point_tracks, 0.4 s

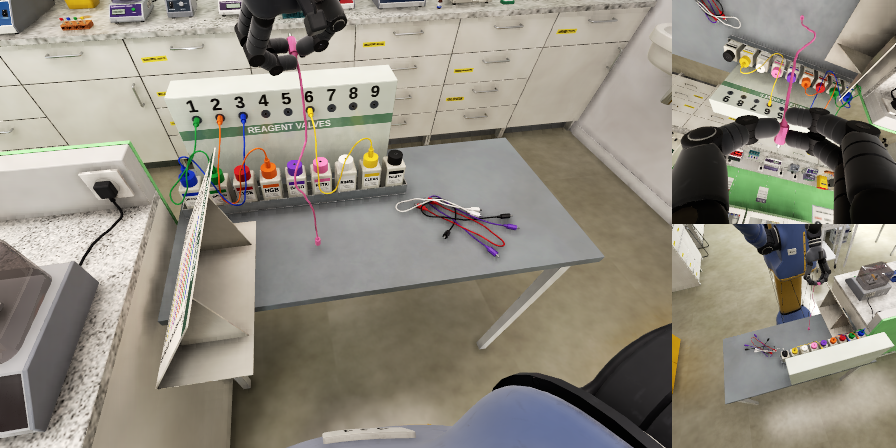R -64 -256 485, -7 15 99, -92 37 -12, 5, tips 0 -16 159, 15 10 161, -15 12 161. Base. Camera 1508, 0 -64 -77
0: (286.7, -16.5, 0.367)
1: (300.5, 51.5, 0.487)
2: (285.0, 56.4, 0.484)
3: (0.000, -0.016, 0.159)
4: (0.015, 0.010, 0.161)
5: (-0.015, 0.012, 0.161)
base: (0.000, 0.000, 0.000)

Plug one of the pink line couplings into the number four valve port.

0: (288.9, -2.9, 0.377)
1: (300.4, 61.0, 0.496)
2: (288.2, 64.9, 0.494)
3: (0.000, -0.007, 0.154)
4: (0.015, 0.002, 0.156)
5: (-0.015, 0.003, 0.156)
